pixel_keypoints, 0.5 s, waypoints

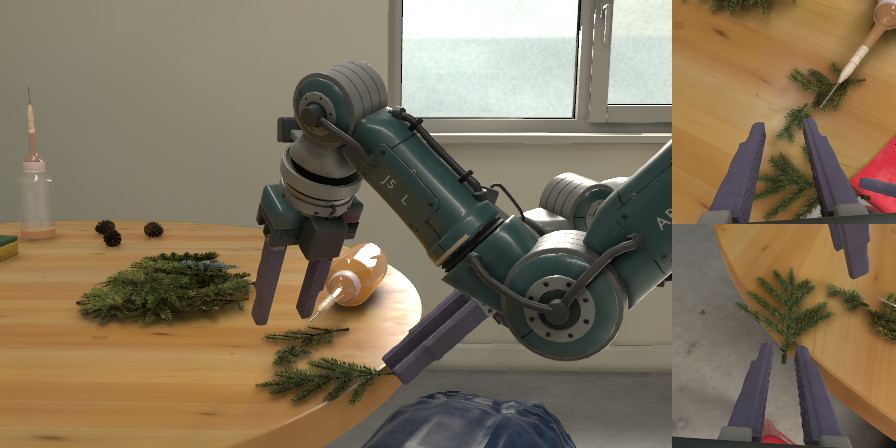R 62 131 696, -76 64 -10, -26 -16 95, 21. L -50 81 715, -24 77 59, 88 -8 46, 36. Camera 259, 0 -99 -17

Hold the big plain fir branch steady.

R658579500571714503558694497 L473544509472674508419688507
